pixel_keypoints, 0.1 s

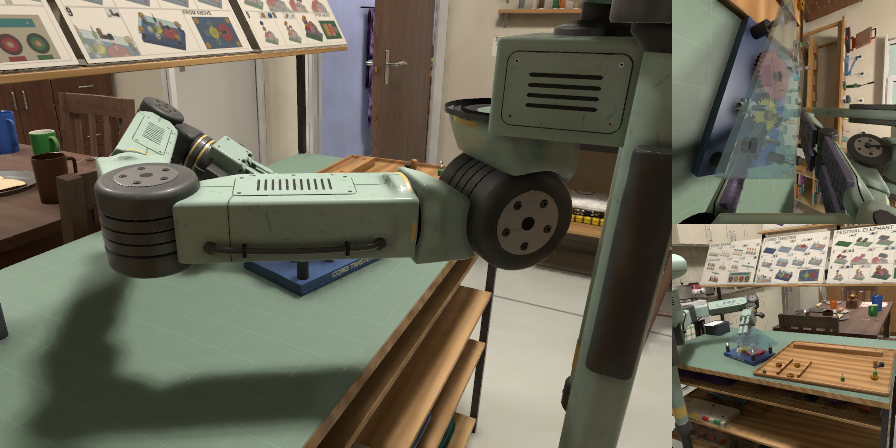R -80 -22 850, 84 54 7, 50 -70 -51, 44. Base. Camera 384, 0 -93 -36

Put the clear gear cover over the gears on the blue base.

R383423503440500501456456502 B500500500
